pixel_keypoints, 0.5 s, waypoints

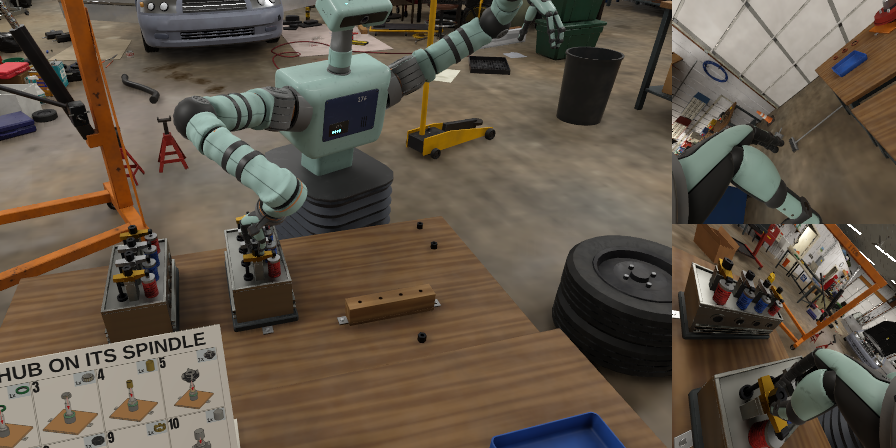R -176 56 1129, 1 85 53, -70 -38 61, 4, tips 7 27 104, 15 51 105, 6 38 53. L 499 -454 1274, 1 85 53, -57 -43 70, 81, tips 13 10 103, 18 -89 104, 3 -90 105. Base. Camera 834, -1 -85 -53

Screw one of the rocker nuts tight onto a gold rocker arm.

R414466500424541498415532502t502493500i499507500m500500502 L709149500 B500500500
